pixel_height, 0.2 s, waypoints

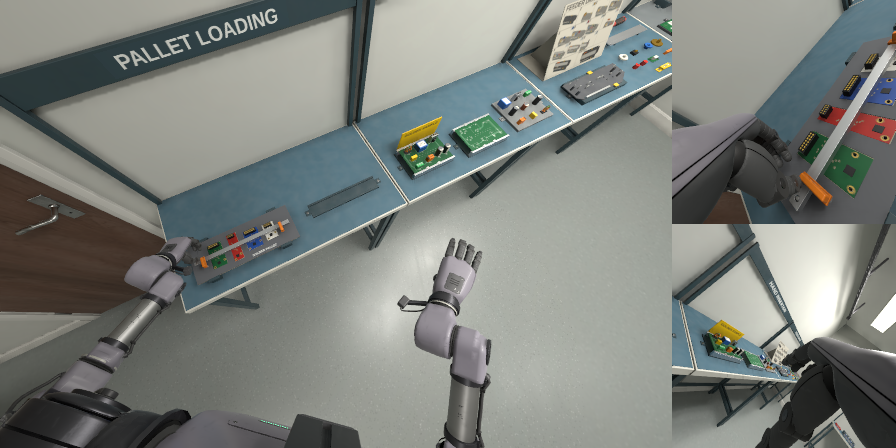R 302 647 139, 43 80 41, 28 -55 78, 96, tips 15 -12 123, 26 105 124, 5 106 125, -16 106 122, -40 102 103. L -499 847 213, -1 100 -1, 8 -1 -100, 21, tips 21 -31 124, 22 -67 125, 5 -67 125, -11 -40 66, -27 -38 59. Base. Camera 913, 0 93 36, 100 0 0

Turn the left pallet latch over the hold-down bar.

R448261267500500500500 L192252107501493499499t507496497i501493500m500493500r500500500l500500500 B500500500
